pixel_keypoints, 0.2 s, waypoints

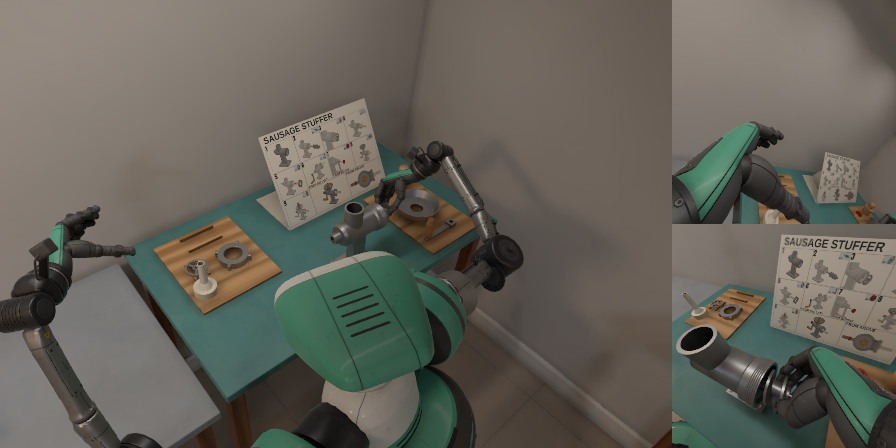R 141 -40 1423, -28 95 13, -73 -29 62, 16, tips 16 30 123, 23 64 125, 3 59 127, -13 54 121, -28 88 110. L -412 14 915, 57 -21 79, 71 61 -35, 96, tips 15 12 123, 21 -106 124, 4 -106 125, -13 -107 122, -28 -104 102. Base. Camera 1070, 4 -74 -67

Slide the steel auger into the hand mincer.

R556416506550479501544477495t494531486i497480493m502477486r500501500l501500500 L208535498293539498258481498 B500500500
